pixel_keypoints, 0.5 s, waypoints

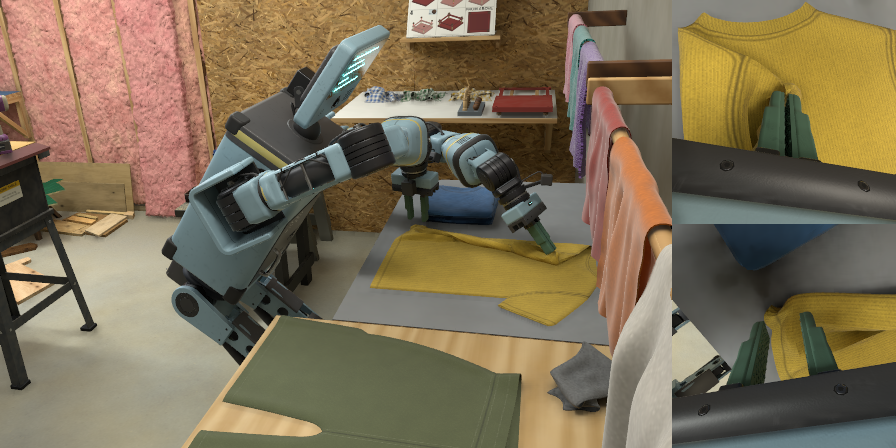R 213 -23 1680, 13 88 46, 83 16 -53, 30. L 482 53 1465, 55 83 -8, -61 34 -71, 2. Base. Camera 1512, -7 -92 -38

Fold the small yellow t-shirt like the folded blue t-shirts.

R576410498572471499587480489 L680468500707537498713530502 B500500500
